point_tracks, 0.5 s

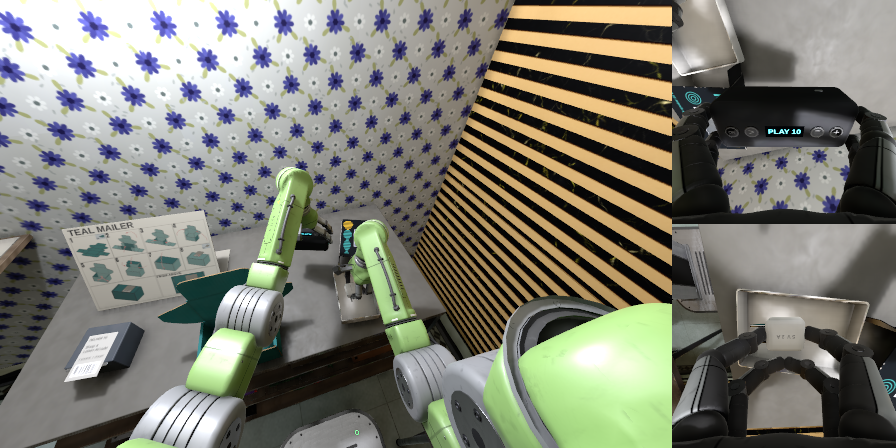R 68 211 742, -9 72 69, -28 -69 67, 37, tips 19 -25 147, 18 28 147, -18 6 141, -18 -6 141. L -100 40 769, 2 55 83, -100 -5 5, 126, tips 18 81 142, 18 -82 141, -18 -81 142, -18 82 141. Base. Camera 1573, 0 -71 -70
0: (361.7, 265.6, 0.659)
1: (358.4, 294.5, 0.723)
2: (352.5, 279.4, 0.761)
3: (0.019, -0.025, 0.147)
4: (0.018, 0.028, 0.147)
5: (-0.018, 0.006, 0.141)
6: (-0.018, -0.006, 0.141)
10: (300.9, 214.2, 0.669)
11: (284.9, 233.6, 0.773)
12: (327.1, 235.7, 0.765)
13: (0.018, 0.081, 0.142)
14: (0.018, -0.082, 0.141)
15: (-0.018, -0.081, 0.142)
16: (-0.018, 0.082, 0.141)
base: (0.000, 0.000, 0.000)

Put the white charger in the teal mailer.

0: (364.0, 257.9, 0.644)
1: (363.4, 284.6, 0.717)
2: (354.2, 275.7, 0.739)
3: (0.019, -0.005, 0.140)
4: (0.018, -0.001, 0.137)
5: (-0.018, 0.000, 0.138)
6: (-0.018, 0.001, 0.138)
10: (305.6, 218.5, 0.654)
11: (287.8, 239.2, 0.754)
12: (331.2, 238.9, 0.754)
13: (0.018, 0.063, 0.148)
14: (0.018, -0.055, 0.150)
15: (-0.018, -0.055, 0.150)
16: (-0.018, 0.051, 0.151)
